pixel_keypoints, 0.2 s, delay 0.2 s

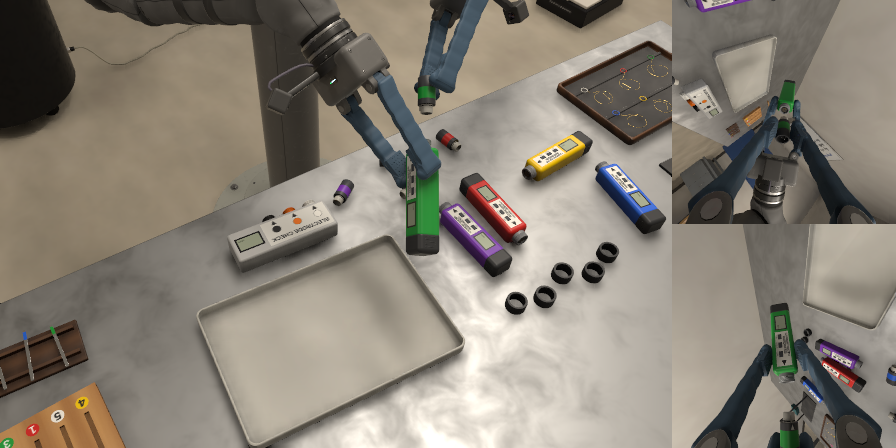R 95 -67 752, 58 81 13, -40 14 90, 34. L 124 -175 774, -31 93 -19, 37 -7 -93, 20. Camera 1566, 0 -62 -78

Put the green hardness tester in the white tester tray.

R516272485580394501573399463 L618172483599291487589299462
